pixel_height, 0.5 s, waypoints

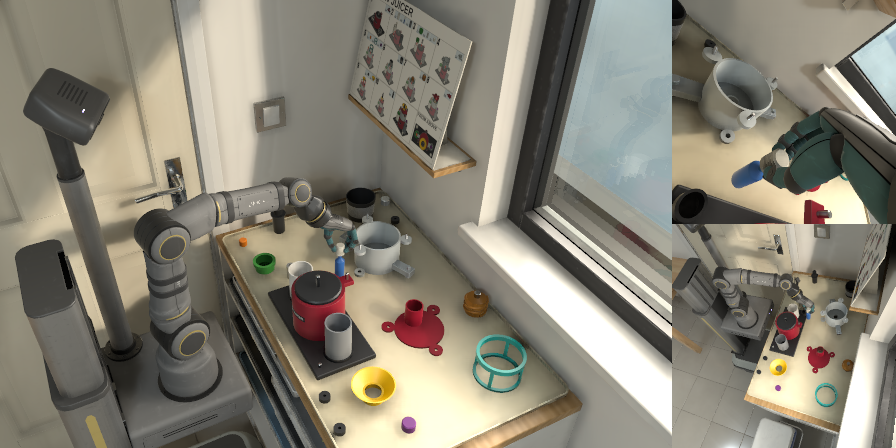R 6 1028 1207, 1 100 0, 98 0 18, 14, tips 13 25 104, 18 52 105, 3 51 105. Base. Camera 1177, 0 62 78, 100 0 0

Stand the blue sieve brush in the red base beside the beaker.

R317244145500508501486t501511497i500491497m500497499 B500500500
